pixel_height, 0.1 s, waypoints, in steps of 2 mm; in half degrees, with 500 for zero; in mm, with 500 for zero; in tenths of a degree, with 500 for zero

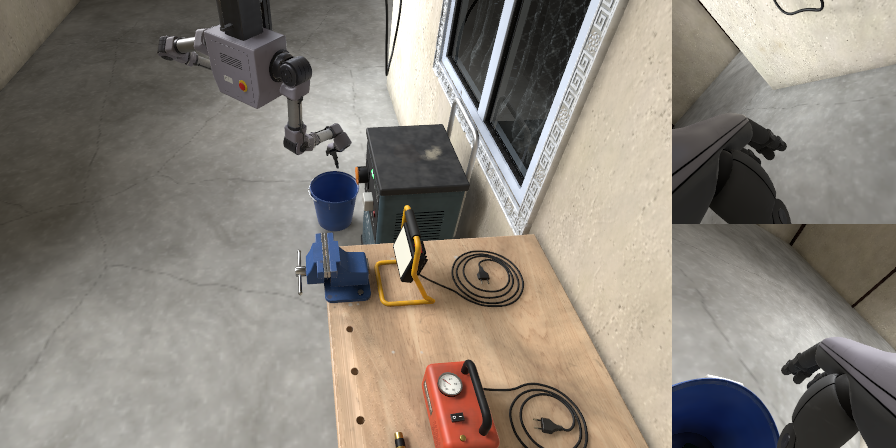R -22 1498 1981, 2 100 6, -38 -5 92, 96, tips 15 -13 123, 26 106 124, 5 106 125, -16 106 122, -40 101 104. L -509 1273 2358, 0 100 0, -62 0 -78, 96, tips 15 12 123, 26 -105 124, 5 -106 125, -16 -106 122, -40 -102 103. Base. Camera 1933, 0 71 71, 100 0 0

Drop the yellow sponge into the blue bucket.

done
